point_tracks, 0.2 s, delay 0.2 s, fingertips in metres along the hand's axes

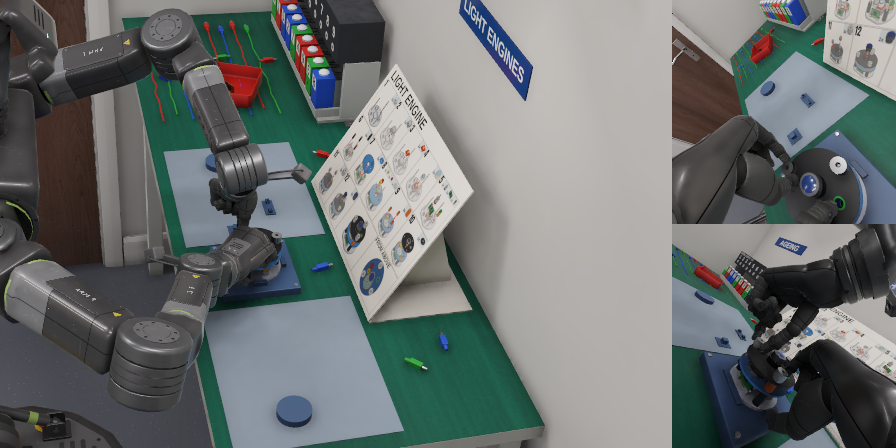R -146 69 1850, 18 39 90, 42 -86 29, 29, tips 15 17 124, 15 77 126, 7 44 75, -10 40 66, -21 39 60. L -168 2 1897, -8 79 61, 16 61 -77, 7, tips 15 -31 124, 15 -62 126, 7 -43 74, -10 -40 66, -22 -39 59. Base. Camera 1246, 8 -79 -60
0: (232.0, 236.6, 1.742)
1: (244.5, 275.4, 1.843)
2: (257.0, 250.8, 1.857)
3 thumb: (0.015, 0.017, 0.124)
4 index: (0.015, 0.077, 0.126)
5 middle: (0.007, 0.044, 0.075)
6 ring: (-0.010, 0.040, 0.066)
7 little: (-0.021, 0.039, 0.060)
10: (242.2, 168.6, 1.824)
11: (241.1, 228.7, 1.887)
12: (239.7, 219.5, 1.908)
13 thumb: (0.015, -0.031, 0.124)
14 index: (0.015, -0.062, 0.126)
15 middle: (0.007, -0.043, 0.074)
16 ring: (-0.010, -0.040, 0.066)
17 little: (-0.022, -0.039, 0.059)
base: (0.000, 0.000, 0.000)

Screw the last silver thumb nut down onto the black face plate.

0: (232.5, 237.6, 1.744)
1: (244.8, 276.2, 1.845)
2: (256.7, 253.2, 1.859)
4 index: (0.015, 0.071, 0.125)
5 middle: (0.006, 0.044, 0.075)
6 ring: (-0.010, 0.041, 0.066)
10: (242.7, 169.2, 1.825)
11: (239.2, 227.9, 1.890)
12: (242.5, 221.3, 1.906)
13 thumb: (0.016, -0.043, 0.121)
14 index: (0.017, -0.051, 0.122)
15 middle: (0.007, -0.043, 0.071)
16 ring: (-0.010, -0.040, 0.063)
17 little: (-0.021, -0.040, 0.057)
